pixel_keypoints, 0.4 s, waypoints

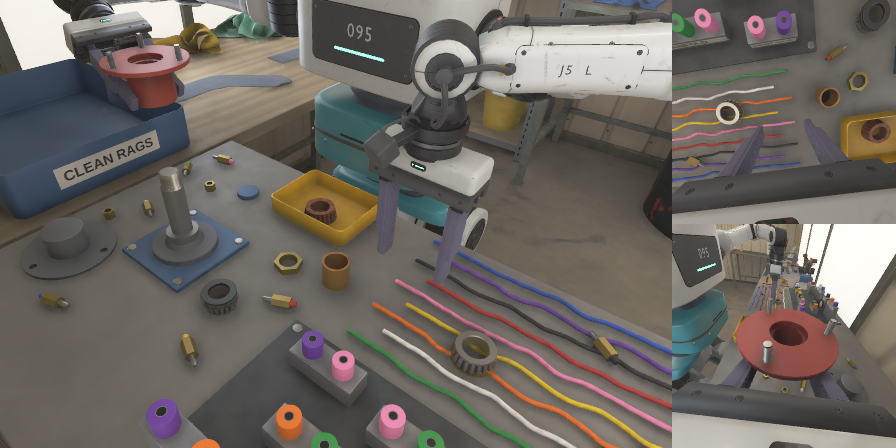R -299 -216 740, 63 75 -20, -70 44 -57, 71. L 101 43 591, -1 77 64, -78 -41 47, 75. Base. Camera 1326, 2 -79 -62

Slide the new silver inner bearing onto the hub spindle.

R281229498341291494296311501 L653495383594585400668643390 B500500500
